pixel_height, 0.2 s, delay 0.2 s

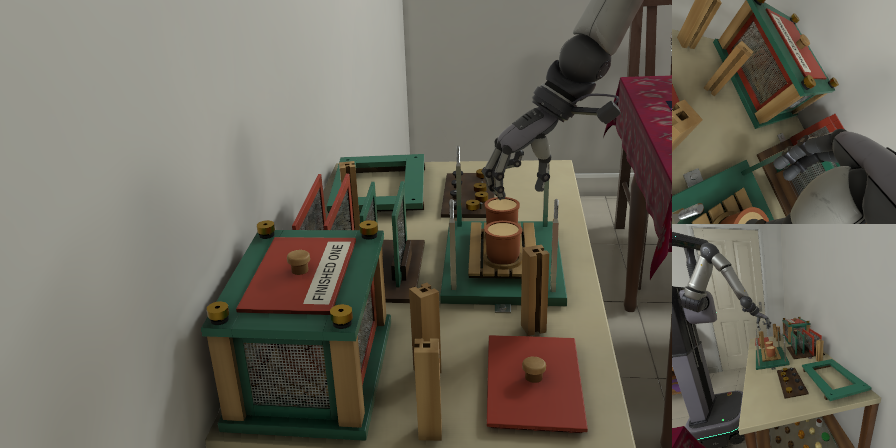R 230 480 1054, 0 100 -1, -99 0 -17, 48, tips 13 10 104, 20 71 105, 5 71 105, -8 34 55. Base. Camera 661, -4 44 90, 100 9 0

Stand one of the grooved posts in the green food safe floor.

R535201199501499500491t500507500i500495500m500495500r500500499 B500500500
